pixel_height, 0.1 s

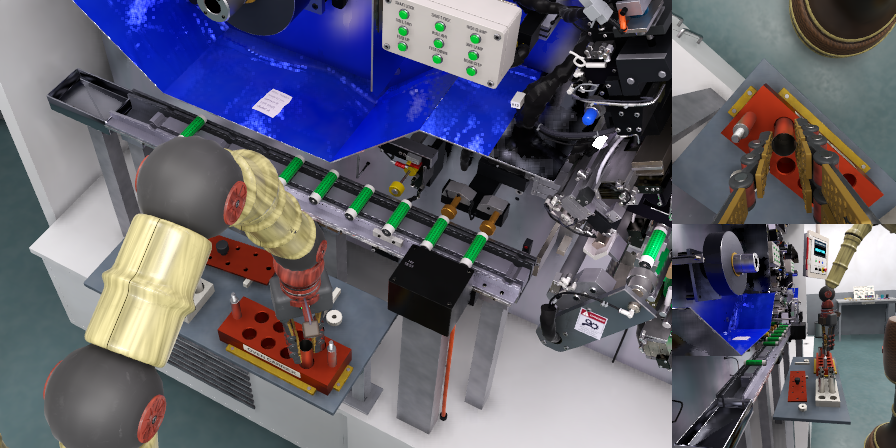R -81 1335 823, -1 100 -1, -97 -1 -26, 23. Base. Camera 1428, -2 78 63, 100 2 0

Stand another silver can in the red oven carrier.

R304345088500500500495 B500500500
